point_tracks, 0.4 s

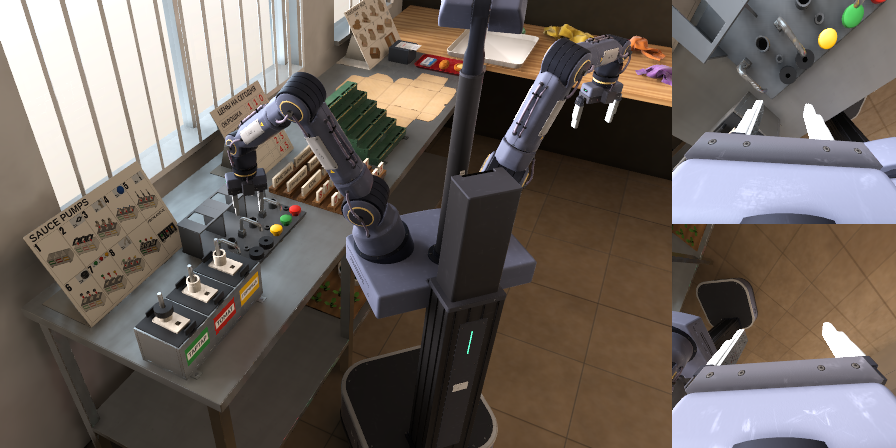R 772 -312 1783, 0 79 62, 95 -19 24, 110. L -253 -44 1725, 0 79 61, 96 -16 22, 58. Base. Camera 1232, 0 -79 -62
0: (602.3, 82.5, 1.709)
1: (572.7, 122.8, 1.768)
2: (609.2, 116.6, 1.799)
10: (244.5, 173.2, 1.651)
11: (261.4, 205.8, 1.733)
12: (234.9, 210.0, 1.717)
base: (0.000, 0.000, 0.000)

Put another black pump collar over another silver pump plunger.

0: (602.1, 82.4, 1.709)
1: (572.5, 122.7, 1.768)
2: (609.0, 116.5, 1.799)
10: (250.2, 199.2, 1.722)
11: (266.2, 228.8, 1.806)
12: (240.9, 233.6, 1.788)
